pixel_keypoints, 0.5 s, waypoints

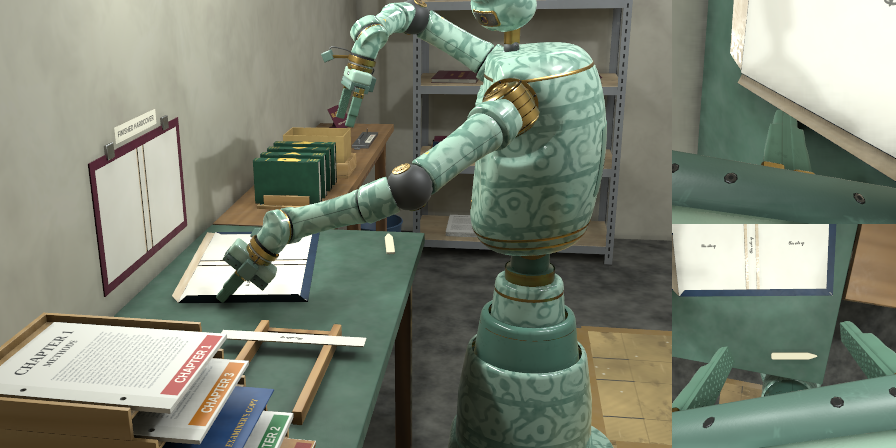R 24 -264 2116, -27 93 24, -18 -30 94, 110. L -247 156 1869, -65 72 26, 76 62 18, 0. Base. Camera 749, -3 -95 -31

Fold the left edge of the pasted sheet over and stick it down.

R522270500 L422544512 B500499500
